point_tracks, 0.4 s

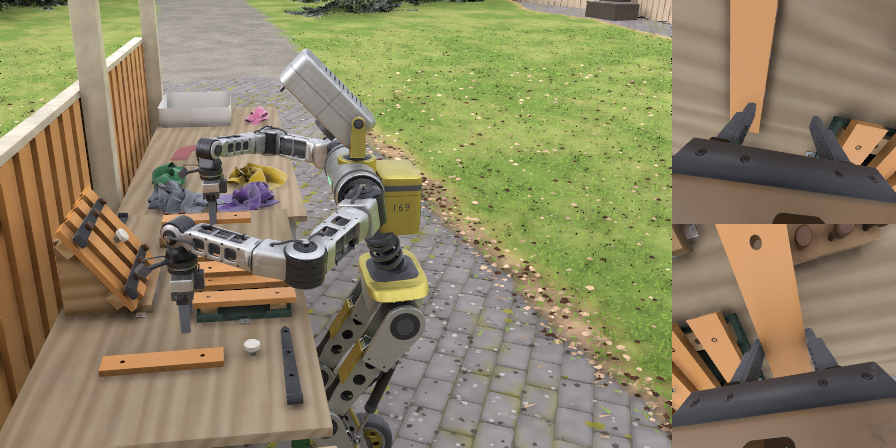R -368 -24 1966, -1 93 37, -13 -37 92, 55. L -335 211 1469, -1 93 37, -15 -37 92, 75. Base. Camera 818, 1 -93 -37
0: (210.1, 177.1, 1.921)
1: (212.0, 219.7, 1.931)
2: (213.0, 210.7, 2.000)
10: (181.6, 268.7, 1.424)
11: (187.3, 306.6, 1.513)
12: (184.6, 327.8, 1.425)
base: (0.000, 0.000, 0.000)

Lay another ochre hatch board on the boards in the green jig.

0: (226.3, 187.7, 1.854)
1: (228.4, 231.2, 1.869)
2: (228.8, 222.8, 1.929)
10: (165.4, 290.8, 1.374)
11: (172.0, 328.8, 1.463)
12: (168.4, 352.1, 1.375)
